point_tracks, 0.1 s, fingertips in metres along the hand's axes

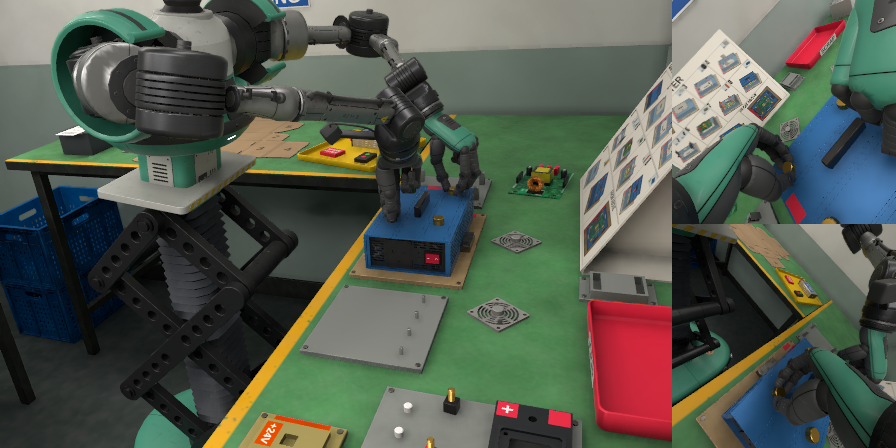R 96 -21 1016, 8 91 40, 5 -40 91, 9, tips 15 34 124, 23 58 124, 5 58 125, -10 42 56, -22 41 51. L 221 -71 1106, 8 91 42, -79 -19 58, 9, tips 16 -35 124, 24 -60 125, 5 -58 124, -10 -43 56, -22 -42 51. Base. Camera 492, -8 -91 -41
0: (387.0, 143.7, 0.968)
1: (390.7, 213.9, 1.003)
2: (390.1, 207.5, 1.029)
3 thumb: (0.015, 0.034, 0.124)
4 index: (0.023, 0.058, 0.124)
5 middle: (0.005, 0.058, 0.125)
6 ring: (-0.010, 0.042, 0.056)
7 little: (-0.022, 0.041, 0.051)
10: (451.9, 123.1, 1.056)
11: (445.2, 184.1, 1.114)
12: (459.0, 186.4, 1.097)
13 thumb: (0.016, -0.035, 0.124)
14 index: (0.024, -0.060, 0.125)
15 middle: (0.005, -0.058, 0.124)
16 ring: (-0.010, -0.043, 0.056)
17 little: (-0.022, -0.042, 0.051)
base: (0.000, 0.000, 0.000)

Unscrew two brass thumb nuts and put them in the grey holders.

0: (386.9, 144.0, 0.968)
1: (393.0, 212.7, 1.008)
2: (387.8, 208.9, 1.025)
3 thumb: (0.017, 0.056, 0.115)
4 index: (0.022, 0.049, 0.121)
5 middle: (0.005, 0.047, 0.120)
6 ring: (-0.010, 0.043, 0.056)
7 little: (-0.021, 0.041, 0.051)
10: (452.3, 123.5, 1.055)
11: (447.3, 185.6, 1.107)
12: (458.1, 185.6, 1.102)
13 thumb: (0.018, -0.056, 0.115)
14 index: (0.022, -0.048, 0.121)
15 middle: (0.005, -0.051, 0.121)
16 ring: (-0.010, -0.042, 0.056)
